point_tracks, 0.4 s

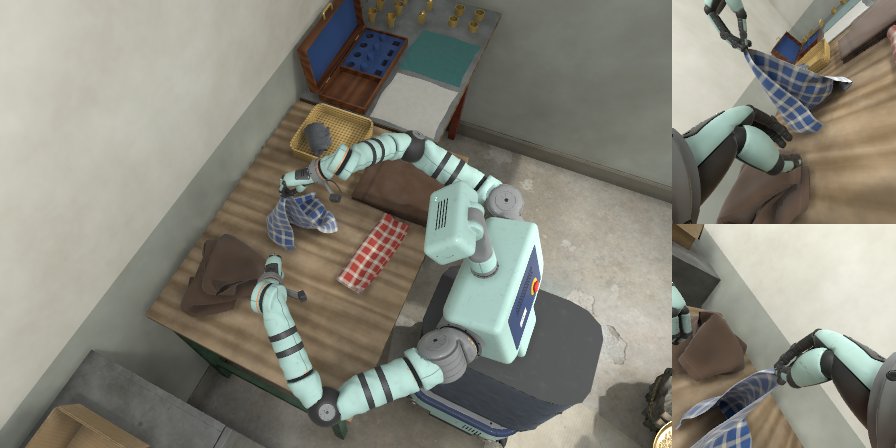R -130 -78 1309, -32 47 82, -95 -19 -26, 0, tips 12 42 102, 16 47 104, 4 33 101. L -159 131 1344, 1 27 96, 15 95 -26, 22, tips 13 -22 105, 18 -57 105, 4 -56 105. Base. Camera 2148, -5 -50 -86
0: (298.4, 169.4, 1.210)
1: (290.8, 194.9, 1.312)
2: (283.6, 193.4, 1.307)
3: (0.012, 0.042, 0.102)
4: (0.016, 0.047, 0.104)
5: (0.004, 0.033, 0.101)
10: (271.9, 261.8, 1.229)
11: (278.8, 277.3, 1.339)
12: (277.0, 262.7, 1.350)
13: (0.013, -0.022, 0.105)
14: (0.018, -0.057, 0.105)
15: (0.004, -0.056, 0.105)
base: (0.000, 0.000, 0.000)

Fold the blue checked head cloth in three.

0: (306.7, 165.8, 1.252)
1: (299.6, 191.4, 1.353)
2: (292.6, 190.3, 1.348)
3: (0.017, 0.066, 0.087)
4: (0.017, 0.030, 0.096)
5: (0.005, 0.030, 0.099)
10: (272.0, 261.8, 1.229)
11: (278.8, 277.3, 1.339)
12: (277.0, 262.7, 1.350)
15: (0.004, -0.056, 0.106)
